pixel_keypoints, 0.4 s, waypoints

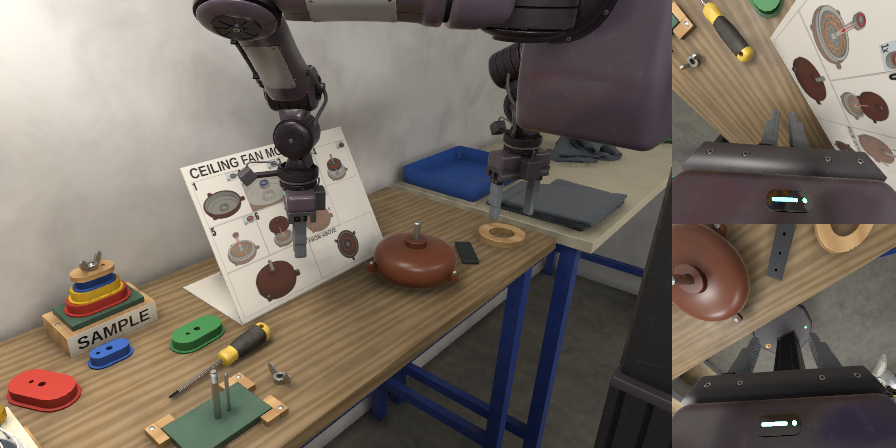R 345 -27 1084, -1 91 41, 93 -14 33, 70. L -65 43 992, -1 91 41, -16 -41 90, 13. Base. Camera 577, 1 -91 -41

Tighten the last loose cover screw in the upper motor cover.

R681390499 L462441500462528500464540500 B500500500
